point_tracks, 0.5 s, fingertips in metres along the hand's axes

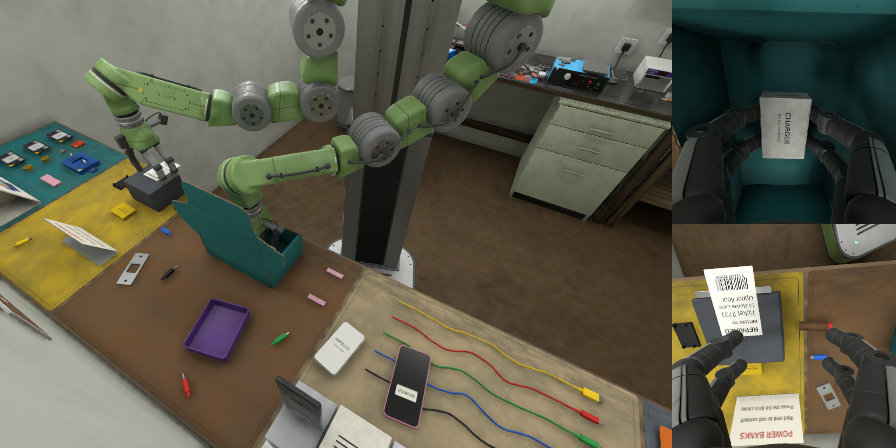R -506 -150 914, -1 67 74, 84 40 -36, 87, tips 18 -51 147, 18 52 147, -18 52 147, -18 -52 147. L -203 69 865, -2 68 74, -50 63 -59, 45, tips 18 31 146, 18 -30 146, -18 -31 146, -18 31 147. Base. Camera 712, 2 -67 -74
0: (136.2, 132.2, 0.825)
1: (143.3, 163.2, 0.933)
2: (167.8, 176.3, 0.895)
3 thumb: (0.018, -0.051, 0.147)
4 index: (0.018, 0.052, 0.147)
5 middle: (-0.018, 0.052, 0.147)
6 ring: (-0.018, -0.052, 0.147)
10: (251.1, 217.9, 0.777)
11: (250.7, 257.3, 0.846)
12: (266.4, 240.6, 0.885)
13 thumb: (0.018, 0.031, 0.146)
14 index: (0.018, -0.030, 0.146)
15 middle: (-0.018, -0.031, 0.146)
16 ring: (-0.018, 0.031, 0.147)
base: (0.000, 0.000, 0.000)

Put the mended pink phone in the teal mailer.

0: (88.8, 145.9, 0.812)
1: (102.1, 176.1, 0.918)
2: (123.7, 188.8, 0.884)
3 thumb: (0.018, -0.050, 0.147)
4 index: (0.018, 0.050, 0.147)
5 middle: (-0.018, 0.050, 0.147)
6 ring: (-0.018, -0.050, 0.147)
10: (249.3, 212.6, 0.762)
11: (248.1, 254.2, 0.829)
12: (266.0, 235.4, 0.872)
13 thumb: (0.018, 0.034, 0.146)
14 index: (0.018, -0.034, 0.146)
15 middle: (-0.018, -0.035, 0.146)
16 ring: (-0.018, 0.035, 0.147)
